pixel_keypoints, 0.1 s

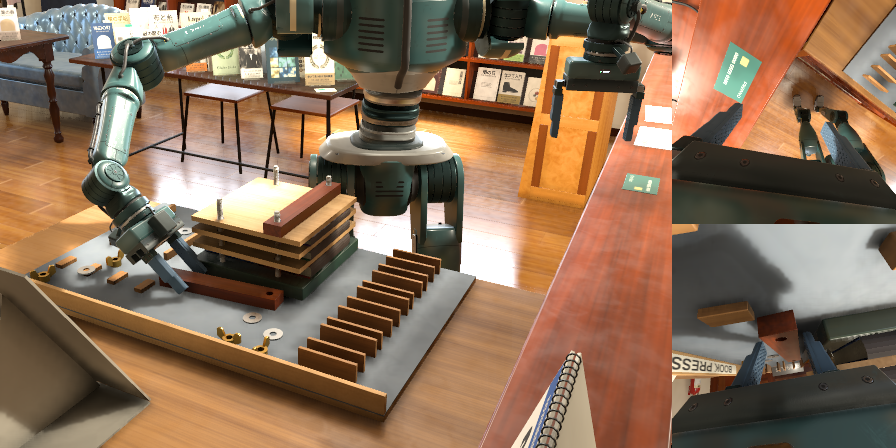R -248 89 1168, 65 76 8, 35 -38 86, 52. L 434 -158 1179, -1 91 42, -99 -7 11, 110. Base. Camera 603, 2 -91 -42

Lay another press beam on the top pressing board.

R306497500348584515358572486 L764255500 B500500500
